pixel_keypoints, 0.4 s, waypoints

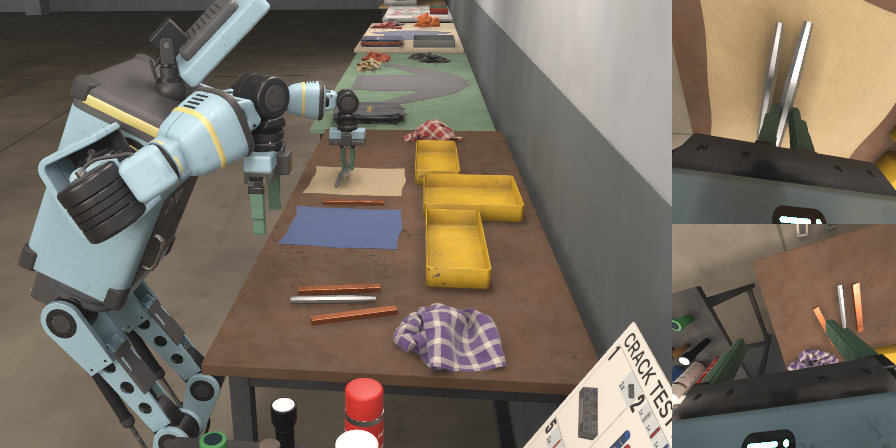R -120 -17 1221, 1 93 37, 13 -36 92, 110. L 38 -186 2238, 2 93 37, 99 3 -12, 16. Base. Camera 701, -1 -93 -37

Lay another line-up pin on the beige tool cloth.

R428385500 L510368503514421503508421502 B500500500
